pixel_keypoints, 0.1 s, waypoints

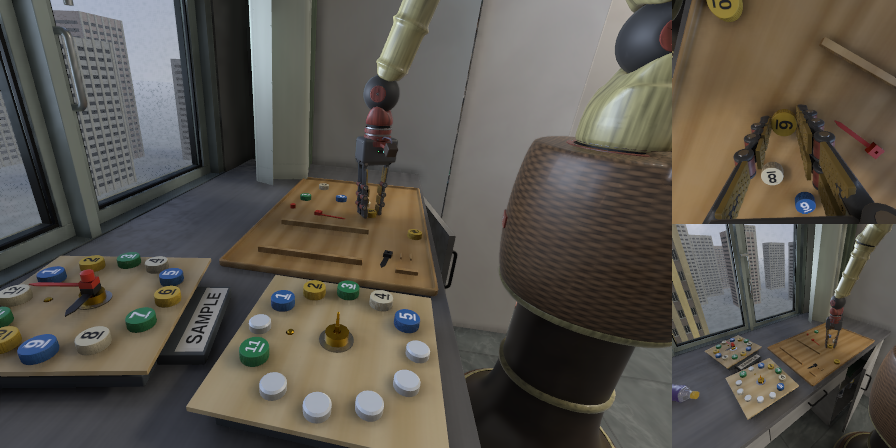R 91 -43 877, -5 92 39, -94 9 -32, 31. Base. Camera 334, 5 -92 -39

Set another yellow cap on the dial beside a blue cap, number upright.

R540394468543464469528465471 B501499500
